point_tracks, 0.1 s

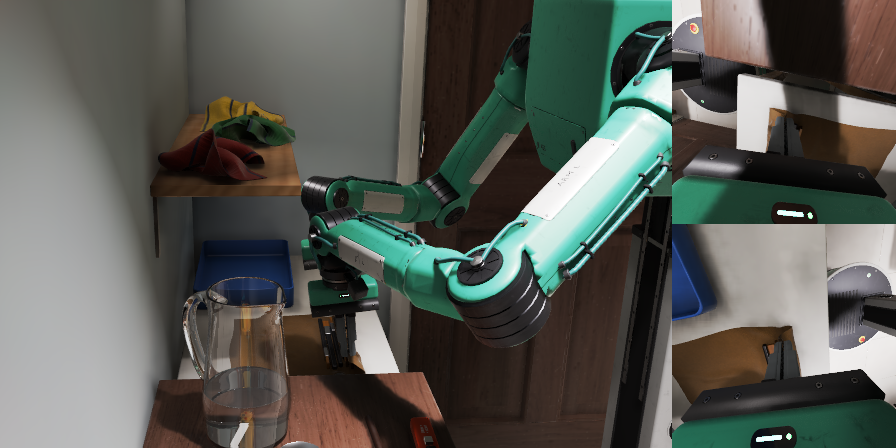R -1 145 1448, 9 95 31, 99 -12 7, 2. L 20 209 1244, 8 95 31, -99 11 -8, 2. Base. Camera 618, 2 -96 -30
0: (328.9, 239.1, 1.411)
1: (329.3, 297.2, 1.447)
2: (340.2, 295.8, 1.448)
10: (341.0, 281.2, 1.207)
11: (340.2, 347.5, 1.244)
12: (353.2, 345.9, 1.245)
base: (0.000, 0.000, 0.000)

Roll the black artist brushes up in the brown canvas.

0: (321.3, 241.4, 1.412)
1: (323.9, 299.3, 1.448)
2: (335.6, 297.4, 1.449)
10: (332.1, 284.2, 1.207)
11: (334.4, 350.3, 1.244)
12: (348.1, 348.0, 1.245)
